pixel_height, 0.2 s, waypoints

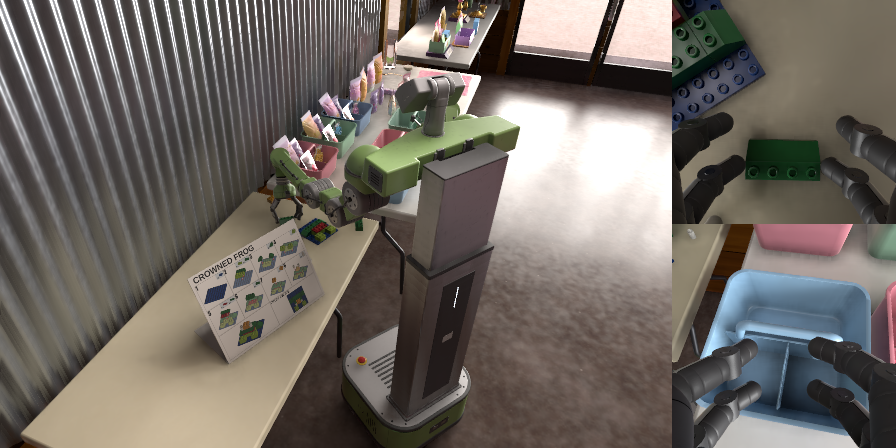R 312 1054 1942, -63 76 12, 19 0 98, 36, tips 18 -26 147, 18 26 147, -18 26 147, -18 -26 147. L -196 1242 1677, 8 95 -31, -96 0 -28, 75, tips 18 46 146, 18 -45 147, -18 -38 147, -18 38 147. Base. Camera 1279, 0 60 80, 100 -1 0

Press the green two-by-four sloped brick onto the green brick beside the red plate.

R404147225500500500501t500500500i500500500m500500500r500500500 L286217037500500500501t500500500i500500500m500517497r500483497 B500500500
